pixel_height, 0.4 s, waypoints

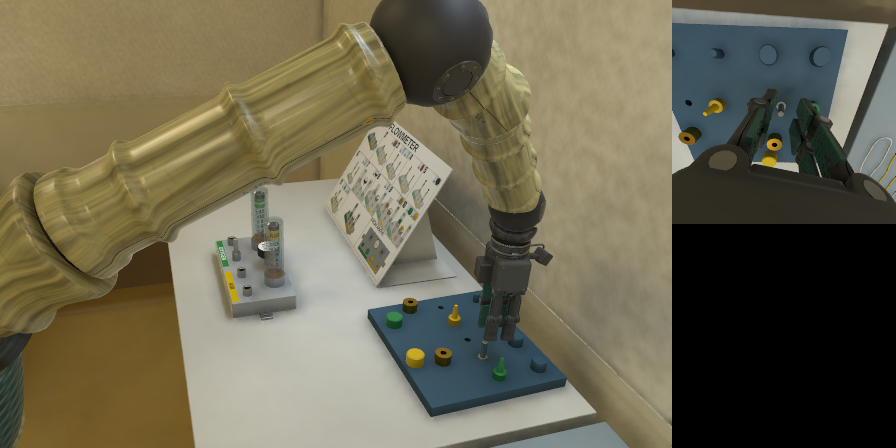R 299 649 909, 0 100 0, 6 0 -100, 28. Base. Camera 743, 1 45 89, 100 -3 0

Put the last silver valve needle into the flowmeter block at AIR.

R492343049 B500500500
